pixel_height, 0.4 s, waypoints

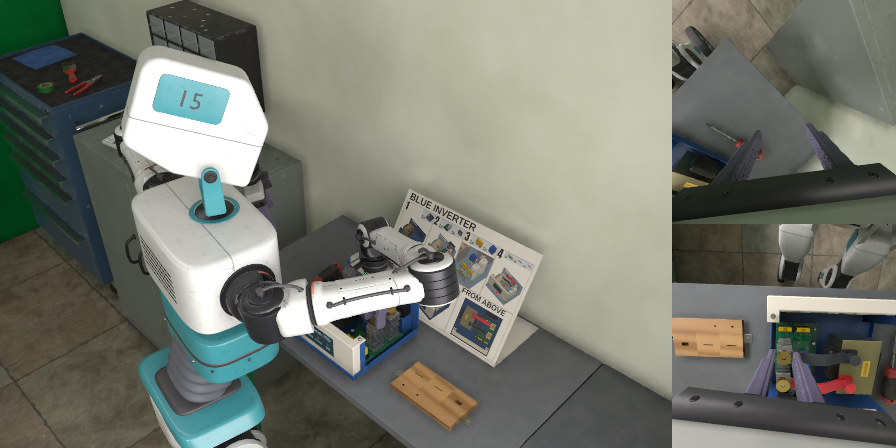R 53 1171 1257, 0 100 0, -60 0 80, 31. L -225 1108 1618, 20 94 27, -16 -24 96, 80. Base. Camera 1285, -2 58 82, 100 4 0

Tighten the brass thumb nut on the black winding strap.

R374317114500427500469 L269215177 B500500500
